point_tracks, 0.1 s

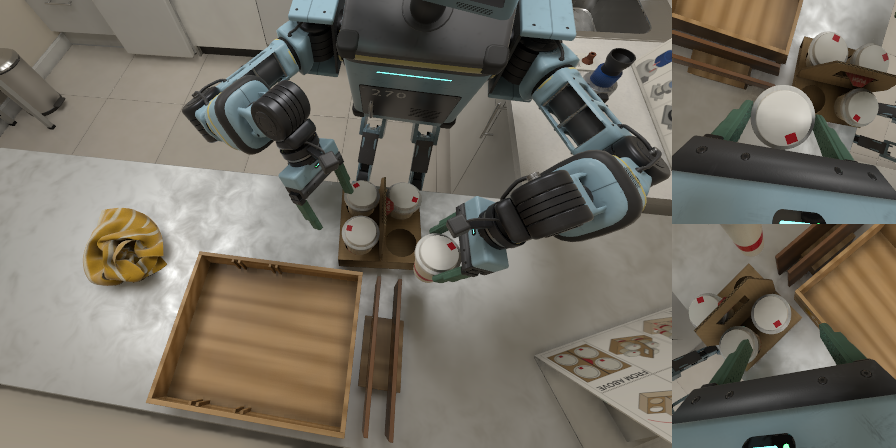R -8 -37 618, 38 67 64, -59 70 -39, 94. L 190 54 569, -40 37 84, 8 -90 44, 83. Base. Camera 726, -4 -43 -90
0: (304.9, 155.7, 0.541)
1: (347.8, 185.6, 0.640)
2: (313.5, 224.5, 0.596)
10: (491.8, 229.3, 0.469)
11: (436.3, 227.3, 0.592)
12: (440.2, 279.9, 0.547)
base: (0.000, 0.000, 0.000)

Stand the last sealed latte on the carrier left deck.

0: (299.0, 154.1, 0.532)
1: (343.7, 182.1, 0.632)
2: (309.7, 222.9, 0.591)
10: (484.1, 209.7, 0.478)
11: (439.6, 206.9, 0.604)
12: (426.6, 249.5, 0.567)
